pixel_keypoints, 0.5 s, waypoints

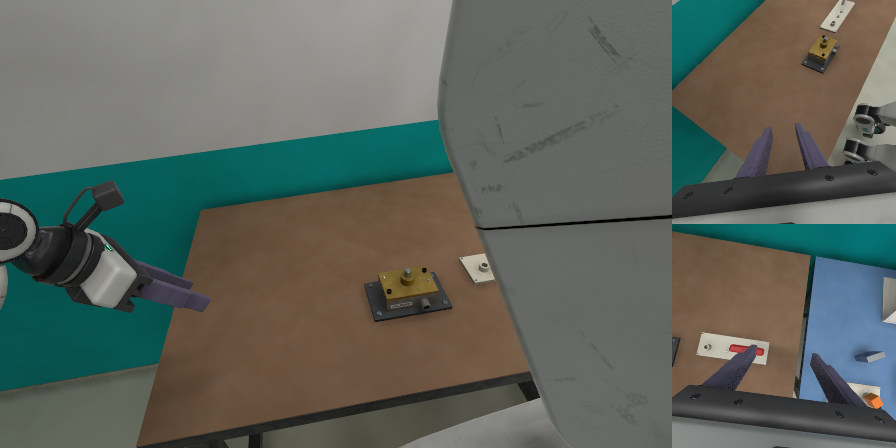R 555 -108 678, 3 55 84, 98 -16 7, 100. L -227 110 550, 43 40 81, 74 36 -57, 42. Base. Camera 586, -8 -79 -61

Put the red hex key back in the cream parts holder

R834341498757421500814407500 L285570501365618501346590500 B500500500
